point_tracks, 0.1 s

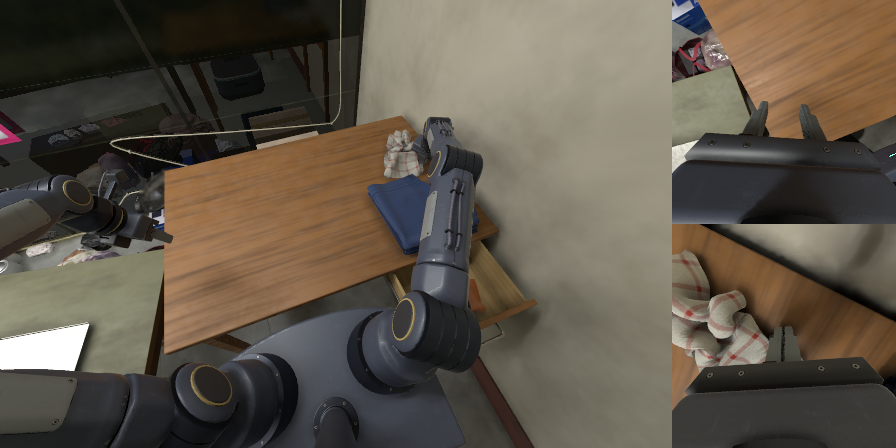R 354 -256 1005, 13 22 97, 78 57 -24, 3. L -436 31 601, 4 31 95, 99 14 -8, 45. Base. Head -17 57. Camera 1505, 0 -54 -84
0: (428.8, 144.6, 0.889)
1: (419.5, 158.8, 1.008)
2: (424.3, 161.6, 1.003)
10: (111.6, 220.1, 0.487)
11: (168.3, 237.7, 0.599)
12: (143.6, 233.9, 0.604)
base: (0.000, 0.000, 0.000)
head: (-0.300, 1.001)

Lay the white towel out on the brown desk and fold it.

0: (428.4, 145.3, 0.892)
1: (419.0, 159.3, 1.011)
2: (424.2, 162.3, 1.005)
10: (111.6, 220.1, 0.487)
11: (168.3, 237.6, 0.599)
12: (143.7, 233.9, 0.604)
